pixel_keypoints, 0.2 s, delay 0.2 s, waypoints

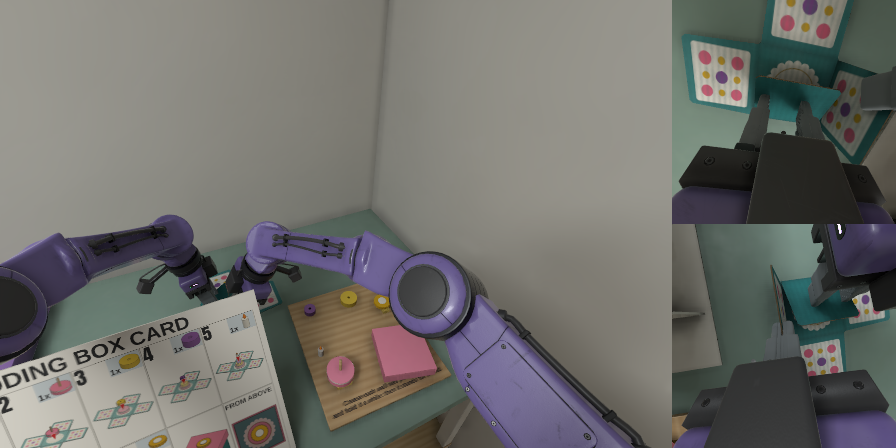R -224 187 687, -49 72 49, -44 -69 57, 1. L -299 180 741, 16 74 66, 45 54 -71, 35. Base. Camera 640, 0 -80 -61

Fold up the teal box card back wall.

R419572500401627503398619498 L357571518383628518379604517 B501500500
